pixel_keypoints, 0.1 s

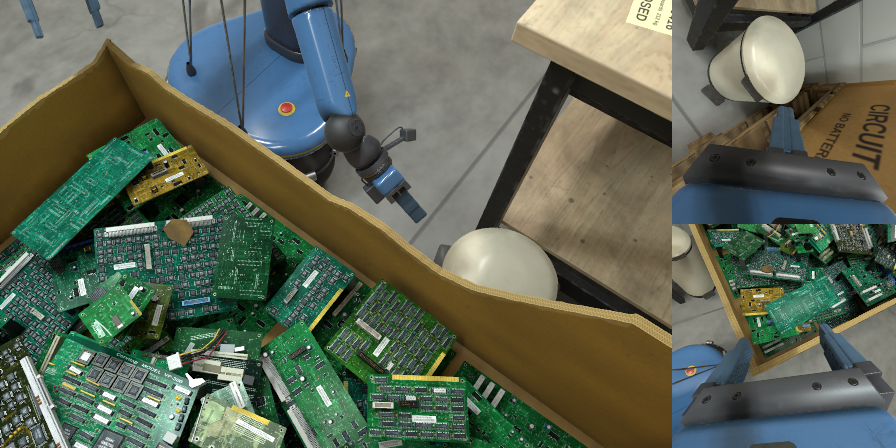R -487 -361 998, 22 92 32, -82 35 -45, 94. L 160 -20 1081, 65 66 38, 17 36 -92, 0. Camera 1484, -3 -45 -89

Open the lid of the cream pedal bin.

R208118500265195500200212500 L542426511
